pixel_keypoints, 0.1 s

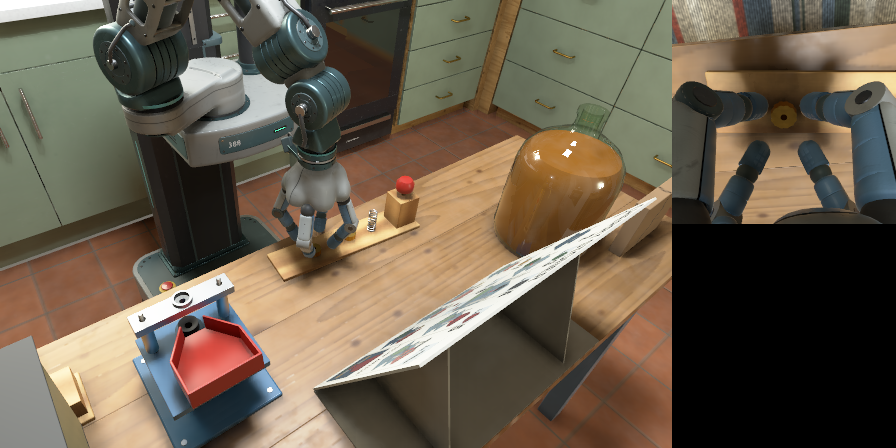R -38 21 822, -5 75 66, 97 19 -15, 44, tips 0 -32 157, 32 0 157, 0 32 158, -32 0 157. Base. Camera 1354, 5 -75 -66

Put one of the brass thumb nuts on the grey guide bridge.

R478449519462524516492534518t500503499i496500499m500496499r504500499 B500500500
